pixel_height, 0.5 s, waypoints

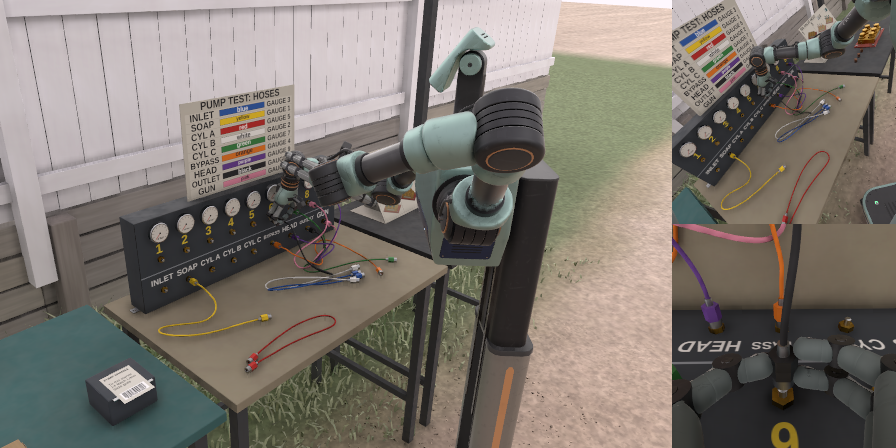R -168 823 1806, -21 96 16, -62 -1 -78, 13, tips 0 -16 130, 12 14 130, -12 14 131. L 0 428 1155, -2 34 94, 91 40 -12, 126, tips 0 102 126, 12 -103 129, -12 -103 129. Base. Camera 981, 1 42 91, 100 -3 0

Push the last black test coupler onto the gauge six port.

R276219160500500500487t500510494i500491496m500490495 L329181554500500500500t500500500i500500500m500500500 B500500500
